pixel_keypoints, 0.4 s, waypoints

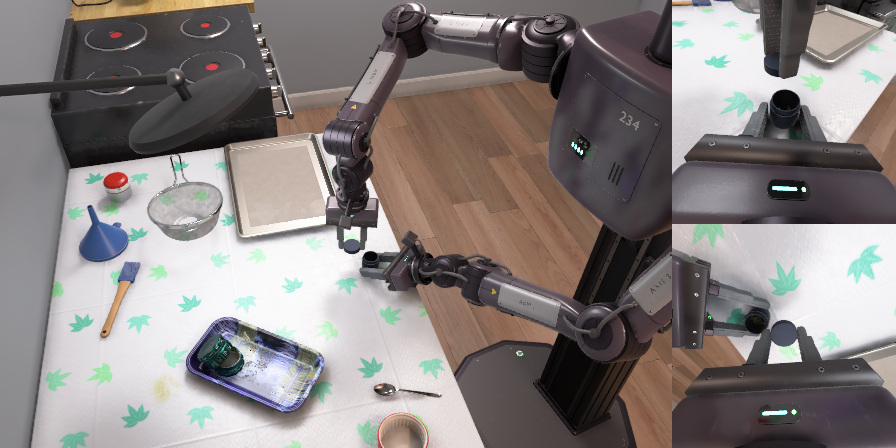R 36 43 1373, 1 72 69, -100 -5 7, 37. L 82 94 1399, -75 -2 67, 55 -58 60, 45. Camera 1053, -1 -72 -69

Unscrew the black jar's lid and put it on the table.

R502475517510539510494526522 L577564500543544502526574498
